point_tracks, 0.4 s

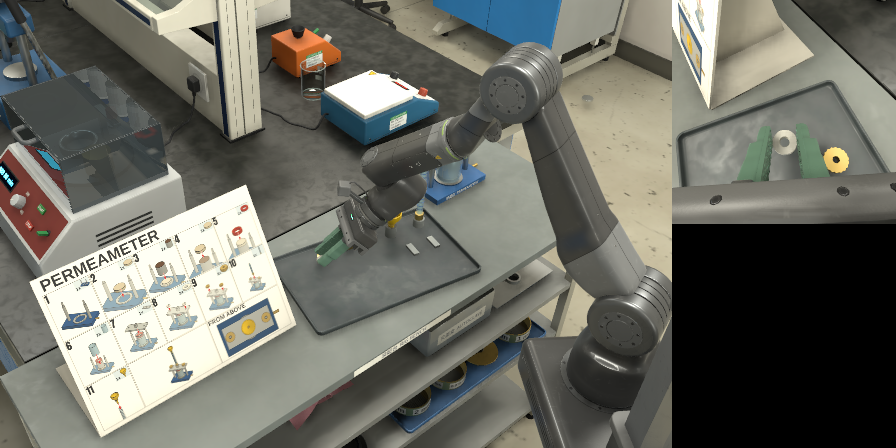R -26 64 1561, -71 62 34, -20 -63 75, 23. Base. Camera 1140, 1 -76 -65
0: (364.0, 217.7, 1.520)
1: (324.1, 260.9, 1.545)
2: (320.3, 247.1, 1.577)
base: (0.000, 0.000, 0.000)

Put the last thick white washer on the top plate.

0: (396.9, 182.5, 1.525)
1: (353.5, 217.8, 1.570)
2: (353.2, 211.3, 1.586)
